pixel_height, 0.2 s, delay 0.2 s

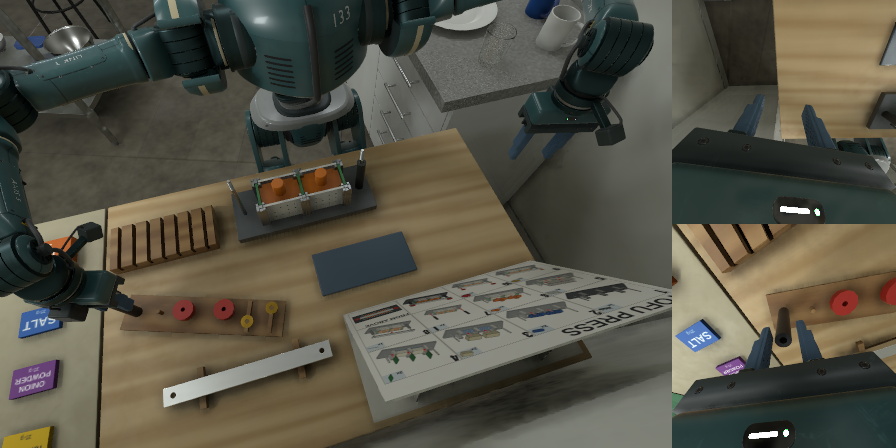R -401 585 136, 0 100 0, 100 0 2, 34. L 365 487 399, 1 100 0, -100 1 -2, 54. Base. Camera 669, 0 89 45, 100 1 0

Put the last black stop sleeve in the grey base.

R117305072500499500466 L531150182 B500500500
